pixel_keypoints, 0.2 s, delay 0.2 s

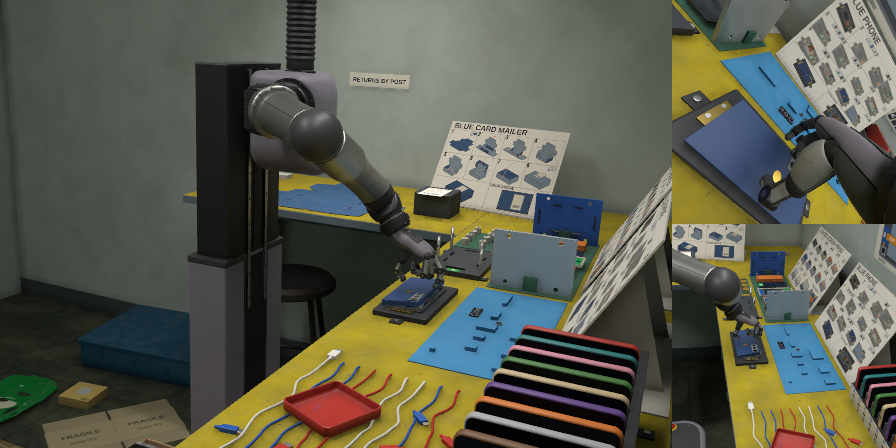R 168 120 1485, -4 97 24, 89 15 -44, 38, tips 13 6 96, 12 76 99, 5 37 63, -8 33 55. Base. Camera 515, 4 -97 -24

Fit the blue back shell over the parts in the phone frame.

R583500502561579505596589500t499485508i500512504m500500500r500500500
